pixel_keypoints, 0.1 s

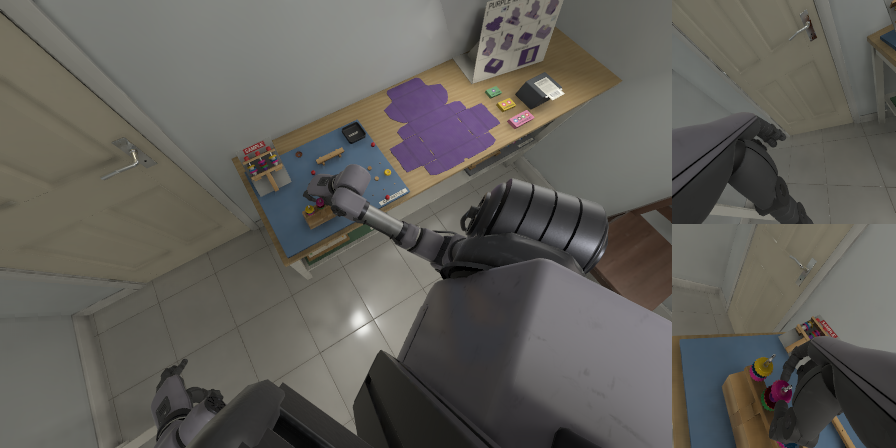R -54 -78 830, 0 32 95, -91 -39 13, 13, tips 15 26 108, 22 64 110, 5 43 69, -12 41 61, -27 39 55. L -347 392 602, 0 32 95, 86 49 -16, 96, tips 15 12 123, 26 -105 124, 5 -106 125, -16 -106 122, -40 -102 103. Base. Camera 1710, 0 -32 -95

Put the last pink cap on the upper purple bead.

R481441503487468503480463501t500502499i500497499m500500500r500500501l500499501 L330757500 B500500500
